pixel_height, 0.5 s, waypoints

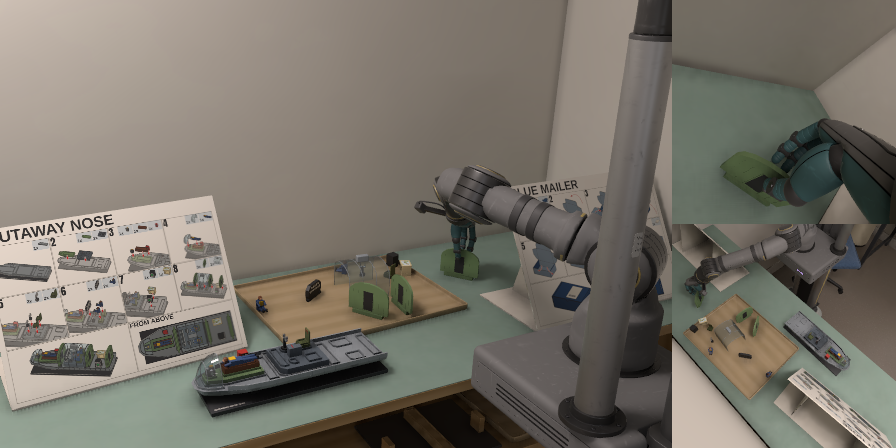R 306 649 1599, 0 100 0, 58 0 82, 17, tips 13 24 104, 19 54 105, 3 54 105. Base. Camera 710, 1 34 94, 100 -2 0

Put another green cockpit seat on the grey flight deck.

R461245078500500500501t499499500i499500500m500500500 B500500500
